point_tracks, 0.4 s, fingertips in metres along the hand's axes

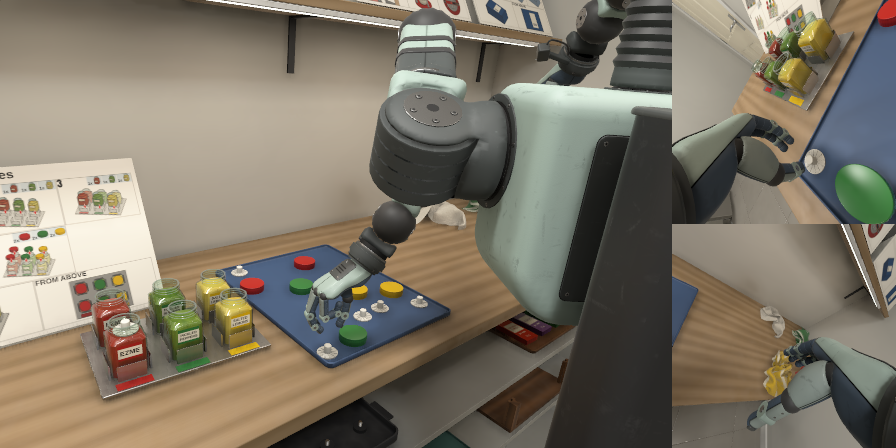R 392 -190 895, -7 94 33, -4 -33 94, 81, tips 13 -10 103, 18 89 104, 3 90 105, -11 90 102. L -11 166 793, -6 95 31, 92 -7 39, 25, tips 13 -21 105, 20 -58 105, 6 -58 106, -9 -34 55. Base. Camera 485, 7 -94 -33
0: (555.1, 56.2, 0.856)
1: (553.7, 126.7, 0.848)
2: (529.6, 119.7, 0.943)
3 thumb: (0.013, -0.010, 0.103)
4 index: (0.018, 0.089, 0.104)
5 middle: (0.003, 0.090, 0.105)
6 ring: (-0.011, 0.090, 0.102)
10: (332.7, 255.7, 0.755)
11: (340.4, 319.9, 0.801)
12: (315.8, 323.8, 0.784)
13 thumb: (0.013, -0.021, 0.105)
14 index: (0.020, -0.058, 0.105)
15 middle: (0.006, -0.058, 0.106)
16 ring: (-0.009, -0.034, 0.055)
base: (0.000, 0.000, 0.000)

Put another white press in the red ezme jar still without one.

0: (555.2, 56.2, 0.856)
1: (553.8, 126.7, 0.848)
2: (529.6, 119.7, 0.943)
10: (330.5, 275.5, 0.766)
11: (336.7, 337.9, 0.811)
12: (315.3, 341.6, 0.796)
13 thumb: (0.013, -0.024, 0.105)
14 index: (0.019, -0.056, 0.105)
15 middle: (0.006, -0.053, 0.106)
